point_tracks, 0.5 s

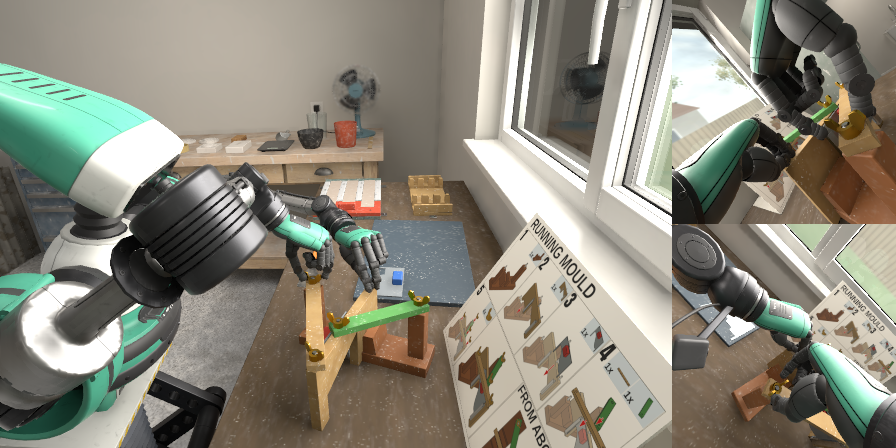R -43 96 814, 7 91 41, 99 -9 4, 15, tips 15 26 124, 15 68 126, 7 43 74, -10 40 65, -21 39 58. L 66 116 817, 37 90 -22, -26 33 90, 0, tips 17 -53 120, 26 -56 127, 7 -52 126, -10 -41 63, -21 -40 56. Base. Camera 1413, -6 -91 -40
0: (306.7, 215.9, 0.765)
1: (303.7, 273.7, 0.813)
2: (321.9, 271.9, 0.815)
3: (0.015, 0.026, 0.124)
4: (0.015, 0.068, 0.126)
5: (0.007, 0.043, 0.074)
6: (-0.010, 0.040, 0.065)
7: (-0.021, 0.039, 0.058)
10: (345.8, 227.2, 0.844)
11: (367.4, 284.1, 0.827)
12: (370.9, 282.0, 0.808)
13: (0.017, -0.053, 0.120)
14: (0.026, -0.056, 0.127)
15: (0.007, -0.052, 0.126)
16: (-0.010, -0.041, 0.063)
17: (-0.021, -0.040, 0.056)
base: (0.000, 0.000, 0.000)

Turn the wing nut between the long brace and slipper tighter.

0: (306.3, 202.6, 0.756)
1: (302.4, 262.2, 0.803)
2: (321.4, 259.8, 0.807)
3: (0.016, 0.024, 0.124)
5: (0.007, 0.044, 0.074)
6: (-0.010, 0.040, 0.066)
7: (-0.021, 0.039, 0.059)
10: (346.9, 231.9, 0.847)
11: (367.7, 289.0, 0.830)
12: (371.2, 287.1, 0.812)
13: (0.015, -0.048, 0.122)
14: (0.023, -0.049, 0.124)
15: (0.006, -0.046, 0.124)
